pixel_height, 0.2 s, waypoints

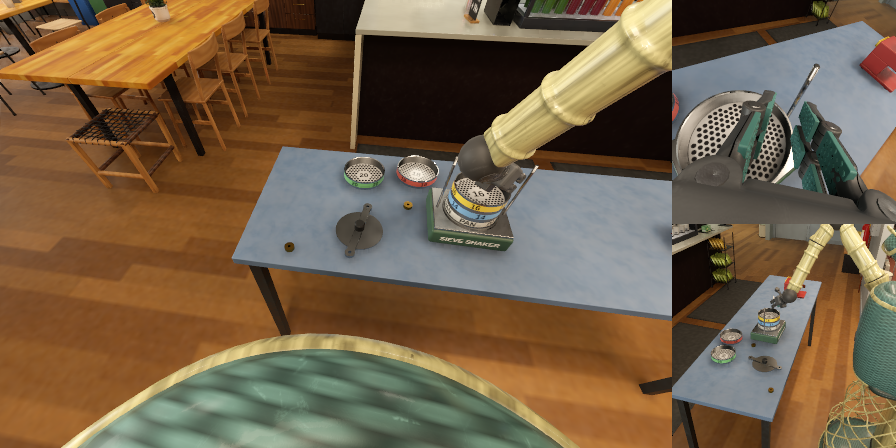R 436 470 539, 67 60 44, 55 0 -84, 30. Base. Camera 701, 0 77 64, 100 0 0

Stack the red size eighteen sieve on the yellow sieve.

R499159263499502501500 B500500500
